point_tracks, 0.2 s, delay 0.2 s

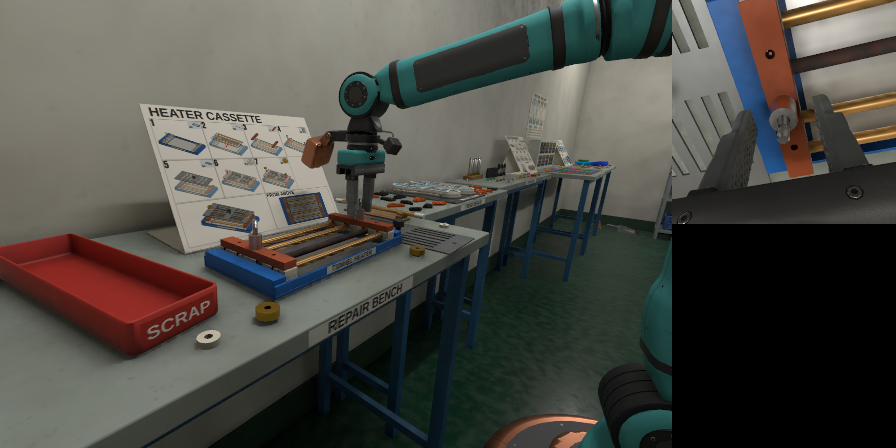R 51 -35 721, -3 97 25, -63 17 -76, 44. Camera 217, 3 -97 -25
0: (361.4, 149.6, 0.691)
1: (367.1, 204.8, 0.745)
2: (349.8, 208.9, 0.697)

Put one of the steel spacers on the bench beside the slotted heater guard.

0: (361.4, 154.9, 0.693)
1: (366.9, 209.6, 0.747)
2: (349.7, 214.0, 0.699)
